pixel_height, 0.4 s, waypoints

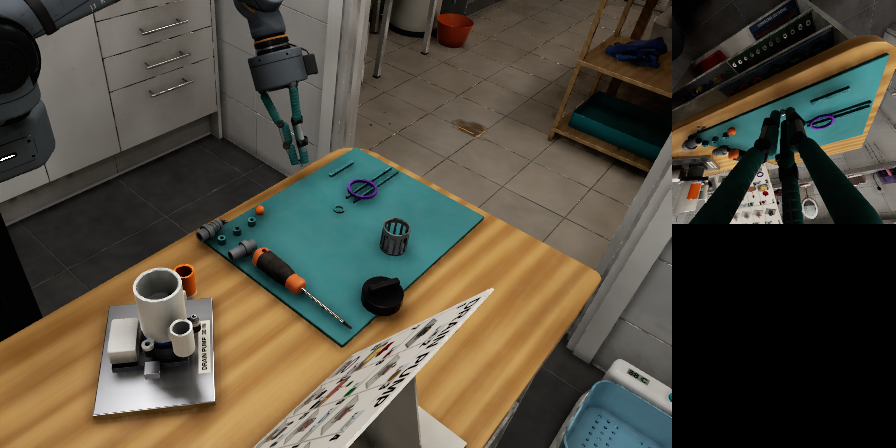R -17 615 900, 30 87 -39, 45 23 86, 11. Base. Camera 672, 5 65 75, 100 -8 0

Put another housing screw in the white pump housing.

R267160131529524511496 B500500500
